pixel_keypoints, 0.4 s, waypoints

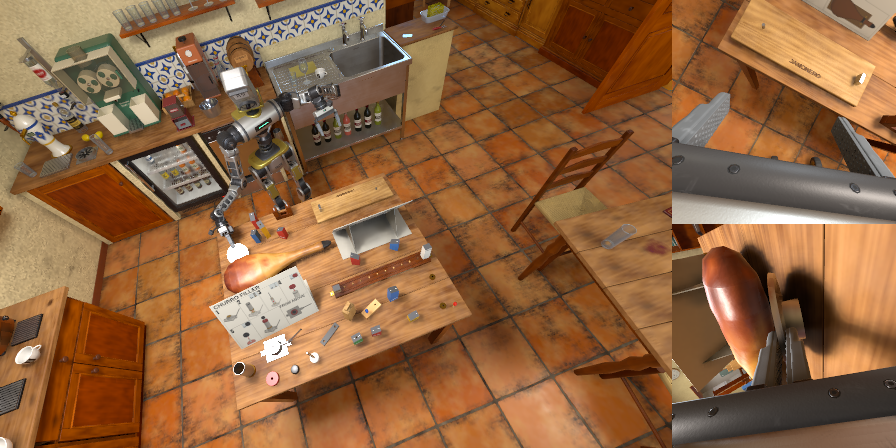R -603 129 1646, 47 88 -1, -12 7 99, 7. L -29 -544 1601, 41 78 47, -81 55 -21, 110. Base. Camera 1421, -14 -53 -83

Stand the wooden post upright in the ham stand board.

R379495446390522451390522442 L485326500485365500503349500
